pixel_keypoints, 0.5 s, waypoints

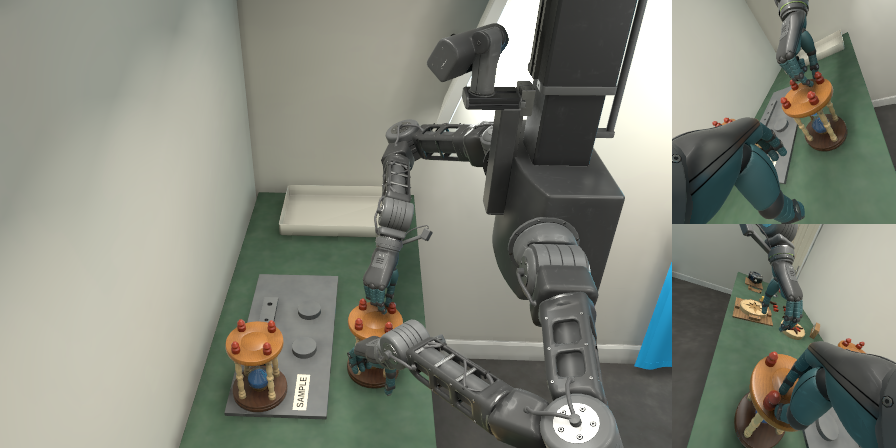R 122 197 1497, 12 86 49, -55 47 -69, 5, tips 12 34 123, 16 62 125, 6 44 72, -10 39 63. L 87 325 1321, 1 82 57, 53 48 -70, 66, tips 15 -7 124, 21 -87 126, 4 -88 125, -12 -88 122. Base. Camera 1184, -1 -83 -56

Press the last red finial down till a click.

R545551495553607498545620492t503490501i499507501m500499501r500501502 L541666500552748498527706502t500501500i501500500m500500500r500500500
